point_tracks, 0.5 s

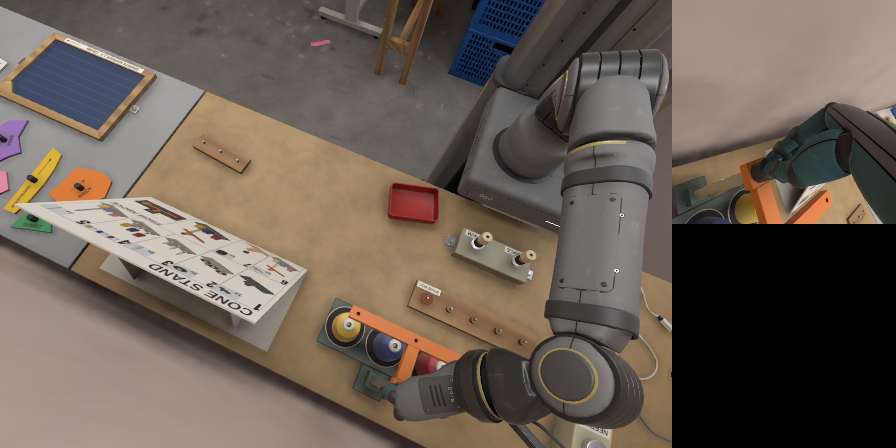R 89 220 434, -5 36 93, -99 12 -10, 0, tips 13 33 105, 18 43 105, 4 41 104. Base. Camera 761, 5 -36 -93
0: (434.8, 407.6, 0.323)
1: (411.6, 392.4, 0.435)
2: (396.6, 395.0, 0.433)
3: (0.013, 0.033, 0.105)
4: (0.018, 0.043, 0.105)
5: (0.004, 0.041, 0.104)
base: (0.000, 0.000, 0.000)

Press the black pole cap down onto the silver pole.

0: (431.7, 405.0, 0.333)
1: (410.0, 390.3, 0.446)
2: (395.4, 393.0, 0.443)
3: (0.013, 0.039, 0.102)
4: (0.017, 0.038, 0.103)
5: (0.004, 0.040, 0.104)
